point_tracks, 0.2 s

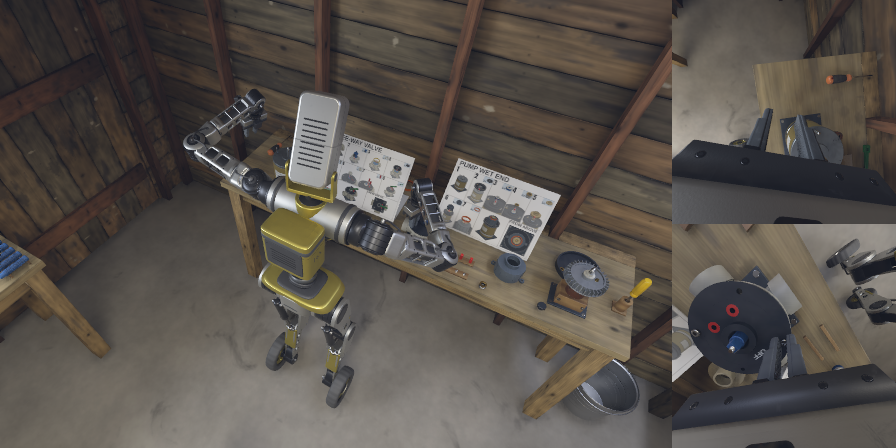R 319 -2 1672, -3 67 75, -81 42 -41, 10. L -365 -395 1734, -27 40 87, 75 -48 45, 32. Base. Camera 1352, 2 -67 -75
0: (417.5, 202.2, 1.582)
1: (414.8, 221.1, 1.678)
2: (409.5, 224.1, 1.665)
10: (252.3, 113.0, 1.629)
11: (254.8, 128.6, 1.746)
12: (244.6, 133.2, 1.722)
base: (0.000, 0.000, 0.000)

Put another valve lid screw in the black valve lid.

0: (417.3, 201.9, 1.583)
1: (414.2, 219.2, 1.685)
2: (410.0, 226.0, 1.658)
10: (252.3, 113.0, 1.629)
11: (254.9, 128.6, 1.746)
12: (244.6, 133.2, 1.723)
